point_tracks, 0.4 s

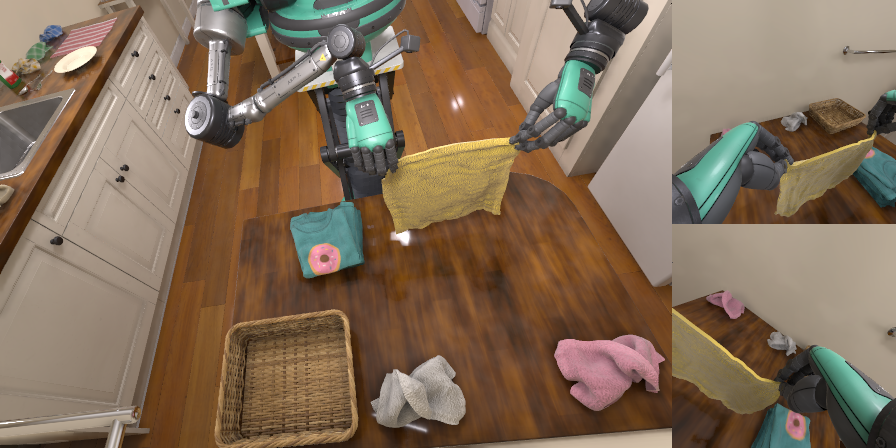R 99 -116 640, 28 54 79, 12 80 -59, 0, tips 15 53 120, 24 57 126, 4 51 123, -13 50 122, -27 52 109. L 329 -158 595, -46 48 74, 5 -82 57, 0, tips 12 -52 119, 21 -53 125, 4 -58 127, -13 -48 122, -28 -50 110. Base. Camera 1556, -20 -54 -82
0: (374.4, 113.9, 0.544)
1: (384.7, 159.9, 0.646)
2: (386.8, 167.0, 0.634)
3: (0.015, 0.053, 0.120)
4: (0.024, 0.057, 0.126)
5: (0.004, 0.051, 0.123)
6: (-0.013, 0.050, 0.122)
7: (-0.027, 0.052, 0.109)
10: (584.7, 82.7, 0.506)
11: (515.2, 132.1, 0.601)
12: (518.1, 139.5, 0.589)
13: (0.012, -0.052, 0.119)
14: (0.021, -0.053, 0.125)
15: (0.004, -0.058, 0.127)
16: (-0.013, -0.048, 0.122)
17: (-0.028, -0.050, 0.110)
base: (0.000, 0.000, 0.000)

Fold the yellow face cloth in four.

0: (381.5, 108.7, 0.537)
1: (386.5, 156.2, 0.640)
2: (387.8, 163.6, 0.629)
3: (0.019, 0.074, 0.106)
4: (0.019, 0.034, 0.115)
5: (0.004, 0.047, 0.120)
10: (584.2, 86.1, 0.518)
11: (515.9, 134.8, 0.610)
12: (519.6, 142.3, 0.599)
13: (0.019, -0.073, 0.107)
14: (0.019, -0.035, 0.116)
15: (0.005, -0.043, 0.120)
17: (-0.028, -0.051, 0.110)
